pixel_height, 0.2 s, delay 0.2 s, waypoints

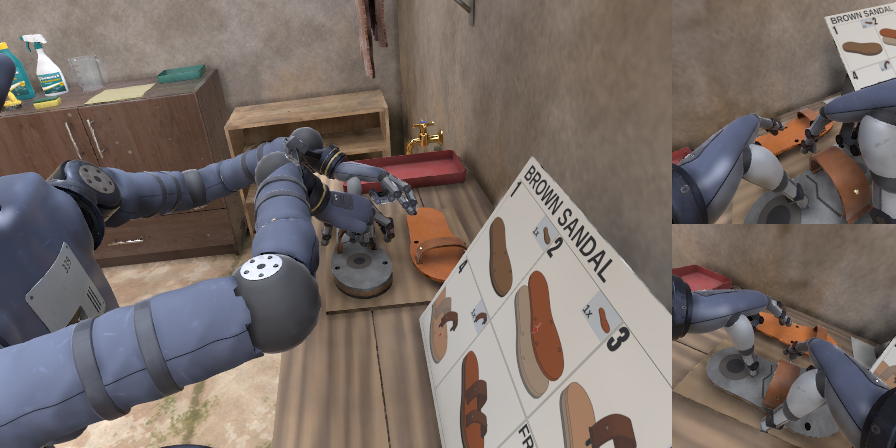R -18 464 749, 1 94 34, 100 -2 1, 96, tips 15 -11 123, 24 105 124, 6 105 125, -10 40 66, -21 39 59. L 37 458 795, 23 84 -49, -94 32 11, 96, tips 17 12 123, 23 -106 124, 6 -106 125, -10 -40 66, -22 -39 59. Camera 518, -6 50 86, 99 12 0

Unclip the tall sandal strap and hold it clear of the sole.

R355238050500500500500t500500500i500500500m500500500r500500499l499501499 L382225046500501497500t491505496i499500500m500500500r500500500l500500501
